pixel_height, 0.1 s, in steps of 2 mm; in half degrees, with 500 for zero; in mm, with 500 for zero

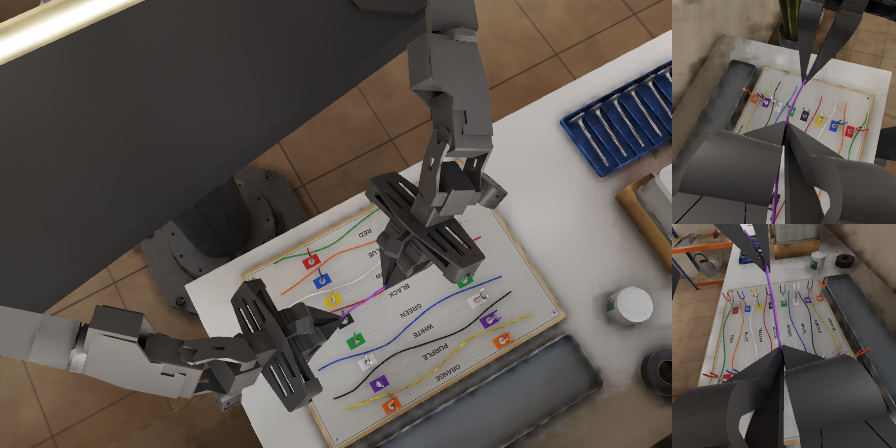R -11 756 112, 71 63 31, 50 -14 -85, 1. L 60 717 157, -28 82 -50, -59 26 76, 1. Camera 1692, -1 95 30, 100 1 0

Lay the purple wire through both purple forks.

R332323468500500500499 L392279488508503490499
